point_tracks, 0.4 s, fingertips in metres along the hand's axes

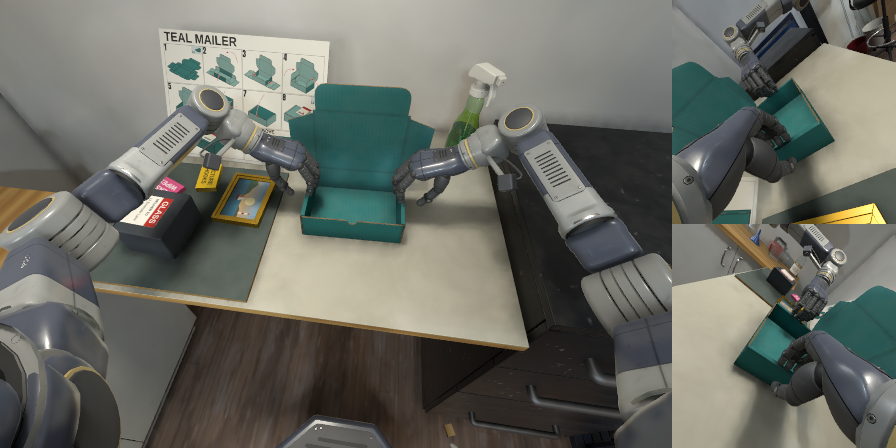R 163 -54 682, -22 58 79, -97 -22 -11, 28, tips 15 26 124, 21 68 125, 4 69 124, -13 69 122, -27 71 109. L -81 -75 698, 23 61 76, -97 6 24, 28, tips 15 -26 124, 21 -68 125, 4 -69 125, -12 -69 121, -28 -71 110. Base. Head 8 52. Camera 1475, 0 -62 -79
0: (437.3, 156.3, 0.588)
1: (421.1, 200.3, 0.684)
2: (400.3, 195.3, 0.679)
3 thumb: (0.015, 0.026, 0.124)
4 index: (0.021, 0.068, 0.125)
5 middle: (0.004, 0.069, 0.124)
6 ring: (-0.013, 0.069, 0.122)
7 little: (-0.027, 0.071, 0.109)
10: (278.5, 145.4, 0.606)
11: (288.1, 189.7, 0.703)
12: (308.5, 187.8, 0.692)
13 thumb: (0.015, -0.026, 0.124)
14 index: (0.021, -0.068, 0.125)
15 middle: (0.004, -0.069, 0.125)
16 ring: (-0.012, -0.069, 0.121)
17 little: (-0.028, -0.071, 0.110)
base: (0.000, 0.000, 0.000)
head: (0.139, 0.906)

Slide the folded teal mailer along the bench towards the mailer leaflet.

0: (438.3, 153.4, 0.586)
1: (423.0, 198.4, 0.682)
2: (401.8, 193.7, 0.677)
4 index: (0.021, 0.068, 0.126)
5 middle: (0.004, 0.069, 0.126)
7 little: (-0.028, 0.071, 0.109)
10: (276.8, 140.8, 0.598)
11: (284.3, 187.1, 0.694)
12: (306.3, 184.9, 0.684)
15 middle: (0.003, -0.073, 0.128)
head: (0.137, 0.906)
